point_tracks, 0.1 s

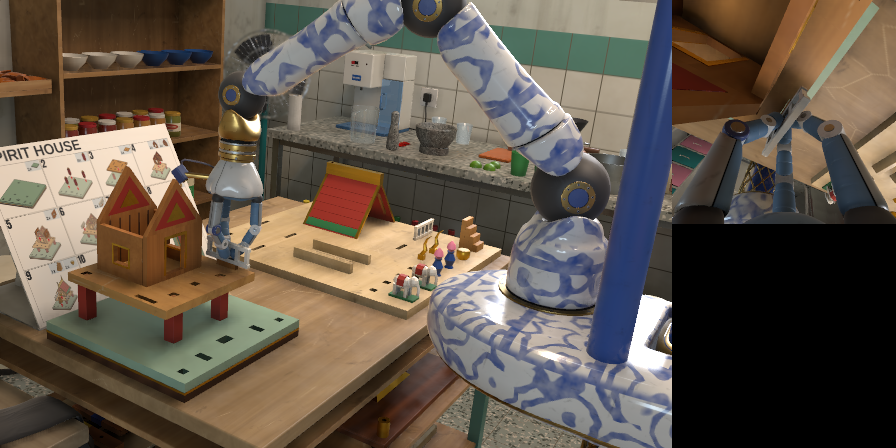R -175 41 1207, -11 97 22, 54 -13 83, 2, tips 0 -10 147, 8 5 146, -7 4 147. Base. Camera 555, 8 -95 -30
0: (234.4, 176.1, 1.181)
1: (223.9, 248.9, 1.198)
2: (232.8, 246.7, 1.217)
3: (0.000, -0.010, 0.147)
4: (0.008, 0.005, 0.146)
5: (-0.007, 0.004, 0.147)
base: (0.000, 0.000, 0.000)

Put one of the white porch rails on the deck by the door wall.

0: (234.9, 179.4, 1.182)
1: (224.7, 251.8, 1.201)
2: (232.7, 249.8, 1.217)
3: (0.000, 0.000, 0.142)
4: (-0.001, -0.002, 0.140)
5: (0.004, -0.003, 0.140)
